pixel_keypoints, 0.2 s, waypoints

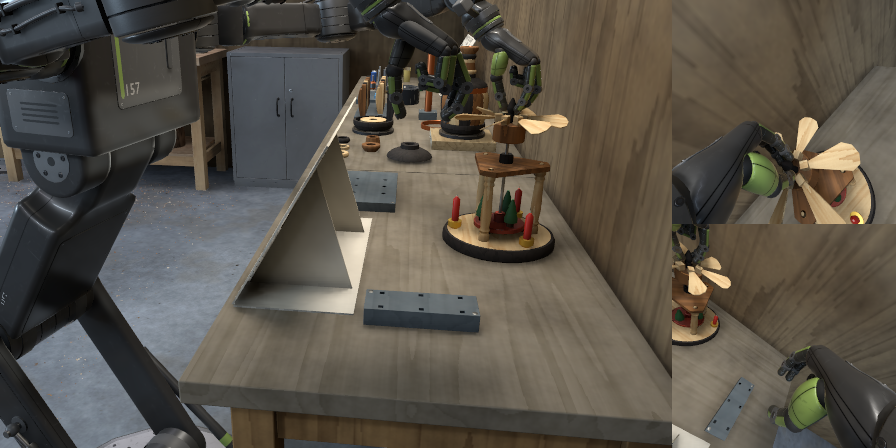R 117 -153 793, 0 93 37, 99 4 -9, 45, tips 15 17 124, 24 77 126, 6 77 125, -10 40 66, -22 40 59. L 325 -221 1101, -1 95 31, -91 -14 38, 11, tips 14 -34 125, 24 -59 126, 6 -60 125, -10 -41 62, -21 -40 57. Base. Camera 464, 1 -93 -36

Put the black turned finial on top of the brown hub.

R592186500560327500612329500t500500500i500500500m500499500r500500500l500500500 L680219500668321498679321502t501497499i500502499m500501499r500500500l500500500 B500500500
